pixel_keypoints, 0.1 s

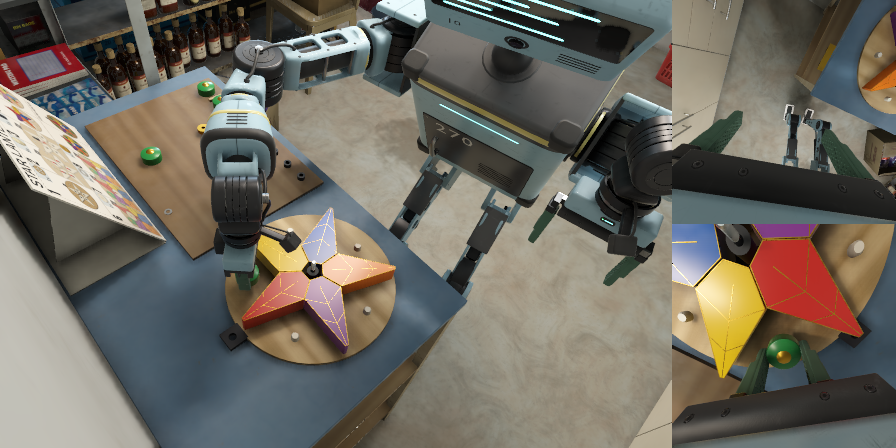R -165 89 846, -9 61 79, -1 79 -61, 42. L 360 47 697, -9 61 79, -80 -52 30, 110. Base. Camera 784, 9 -61 -79

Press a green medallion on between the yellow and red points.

R406514501412553498408589505 L779469500 B500500500
